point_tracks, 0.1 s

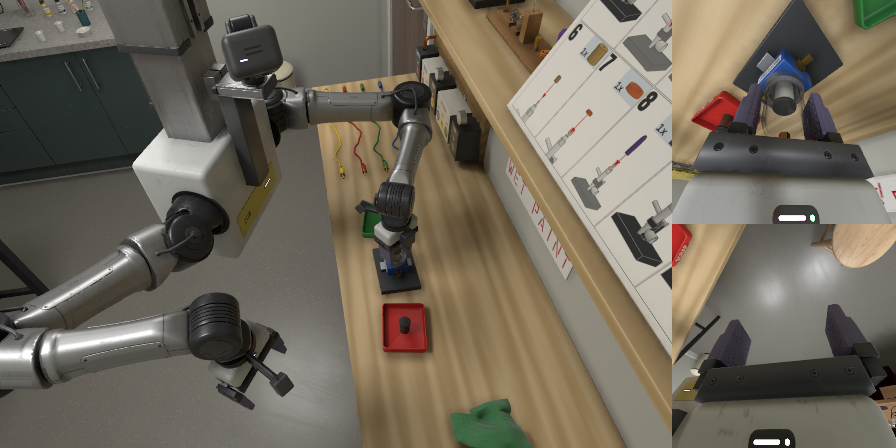R -131 254 787, 24 62 75, -45 75 -48, 94. L 148 63 1134, 9 67 73, 76 -52 38, 52. Base. Camera 978, -9 -67 -74
0: (229.7, 341.2, 0.698)
1: (275.7, 342.2, 0.814)
2: (240.1, 402.6, 0.760)
10: (395.1, 215.3, 1.046)
11: (405.4, 240.8, 1.147)
12: (384.5, 256.6, 1.120)
base: (0.000, 0.000, 0.000)

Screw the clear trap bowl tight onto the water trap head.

0: (229.7, 341.2, 0.698)
1: (275.7, 342.2, 0.814)
2: (240.1, 402.5, 0.760)
10: (395.1, 215.3, 1.046)
11: (399.9, 238.2, 1.155)
12: (390.0, 259.4, 1.113)
